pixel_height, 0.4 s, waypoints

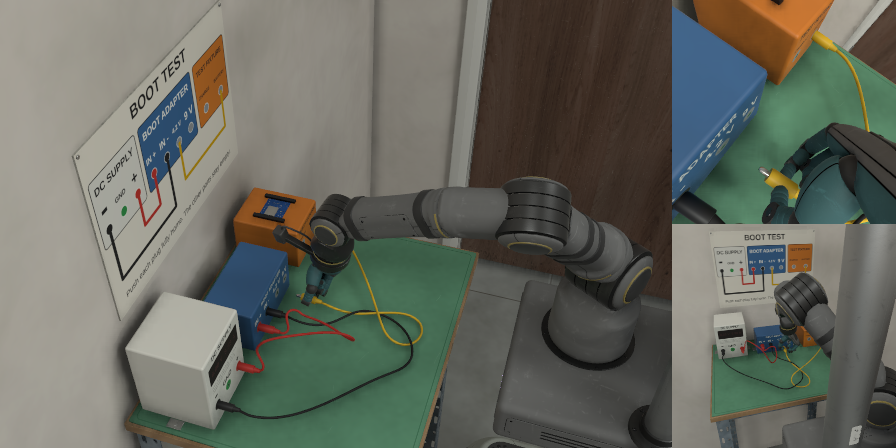R -59 1029 930, -38 84 -37, 32 50 80, 1, tips 14 30 89, 16 48 91, 5 38 53. Base. Camera 1061, -1 67 74, 100 1 0

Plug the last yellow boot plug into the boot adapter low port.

R301302032498501495499t504520488i505481486m500500500
